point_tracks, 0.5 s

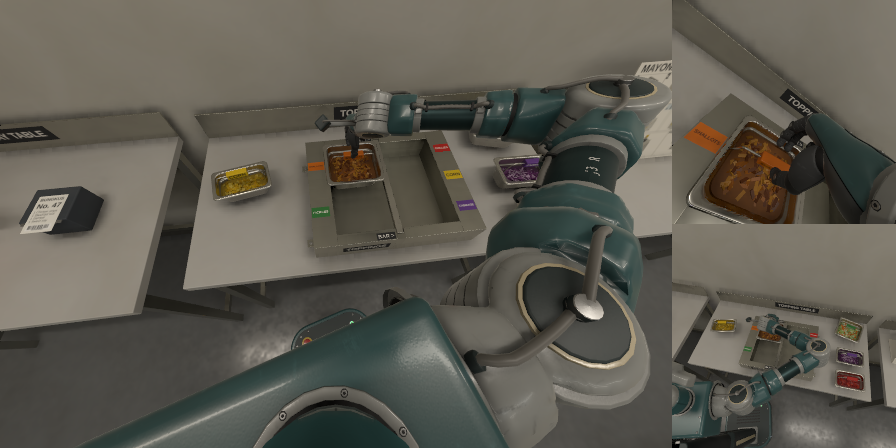R 48 -223 655, -1 41 91, -9 -91 41, 33, tips 15 22 124, 24 70 125, 7 70 125, -10 40 64, -22 39 58. Base. Camera 620, 0 -44 -90
0: (355.3, 111.2, 0.545)
1: (352.7, 153.8, 0.644)
2: (350.4, 140.0, 0.665)
3: (0.015, 0.022, 0.124)
4: (0.024, 0.070, 0.125)
5: (0.007, 0.070, 0.125)
6: (-0.010, 0.040, 0.064)
7: (-0.022, 0.039, 0.058)
base: (0.000, 0.000, 0.000)

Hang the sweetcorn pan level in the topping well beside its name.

0: (310.6, 107.5, 0.515)
1: (315.7, 152.8, 0.614)
2: (313.4, 138.5, 0.635)
3: (0.015, 0.023, 0.124)
5: (0.006, 0.070, 0.125)
6: (-0.010, 0.041, 0.066)
7: (-0.021, 0.039, 0.060)
